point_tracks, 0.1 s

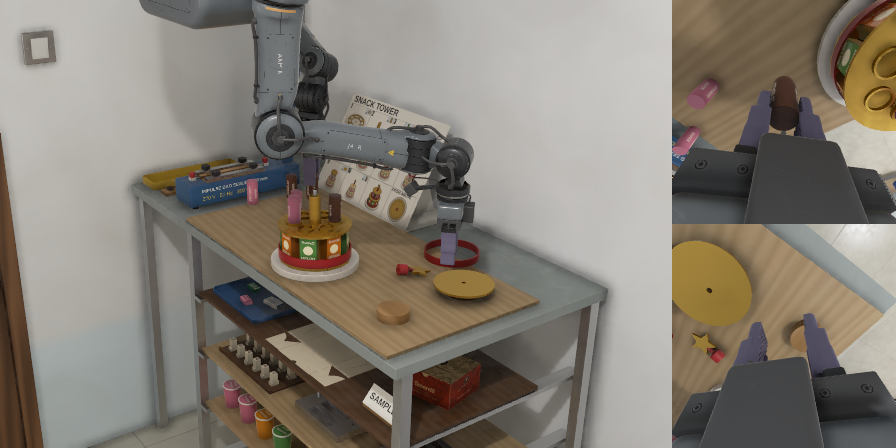R 234 62 1900, -1 92 38, -22 37 -90, 42. L -61 -115 2291, 0 92 38, -19 37 -91, 29. Base. Camera 935, 1 -92 -38
0: (451.3, 198.6, 1.854)
1: (449.6, 246.8, 1.928)
2: (446.3, 258.7, 1.872)
10: (310.4, 130.7, 2.245)
11: (308.6, 180.1, 2.269)
12: (312.8, 173.7, 2.313)
base: (0.000, 0.000, 0.000)

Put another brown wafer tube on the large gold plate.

0: (451.1, 198.7, 1.855)
1: (449.4, 246.9, 1.928)
2: (446.2, 258.8, 1.872)
10: (306.6, 124.7, 2.186)
11: (303.8, 175.2, 2.211)
12: (309.8, 169.2, 2.252)
